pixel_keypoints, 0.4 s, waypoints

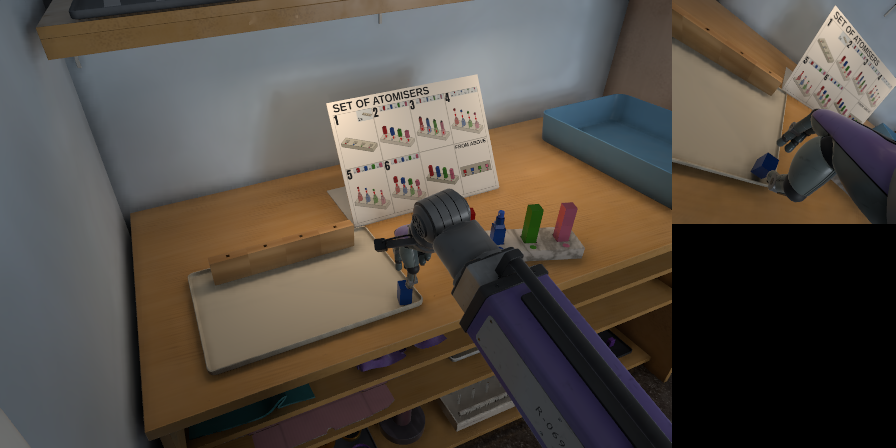R 133 92 890, 4 82 57, -12 -56 82, 37, tips 15 22 122, 24 73 123, 7 73 122, -9 32 79, -18 32 70. Base. Camera 1466, -5 -82 -57

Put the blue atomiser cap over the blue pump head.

R570515520572607517563574521t500500500i500501500r500499499l500500501 B500500500
